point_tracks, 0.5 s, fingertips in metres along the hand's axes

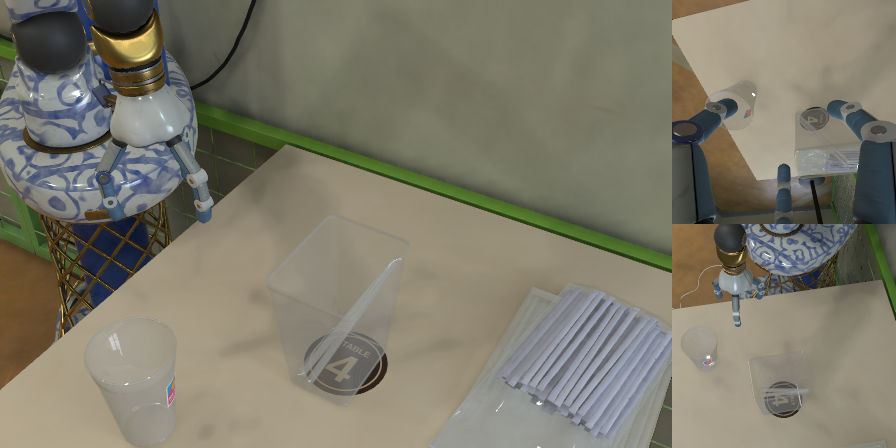R -207 -35 961, 9 82 57, 94 -26 22, 110, tips 0 -65 147, 54 31 147, -54 31 147. Camera 863, 0 -78 -63
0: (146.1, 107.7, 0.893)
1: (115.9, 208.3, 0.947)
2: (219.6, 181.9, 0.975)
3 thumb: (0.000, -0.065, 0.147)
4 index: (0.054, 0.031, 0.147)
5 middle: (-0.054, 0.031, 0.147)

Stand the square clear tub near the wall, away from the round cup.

0: (224.0, 117.6, 0.927)
1: (221.9, 218.7, 0.971)
2: (287.9, 188.4, 0.995)
3 thumb: (0.000, -0.051, 0.147)
4 index: (0.035, 0.020, 0.147)
5 middle: (-0.035, 0.020, 0.147)
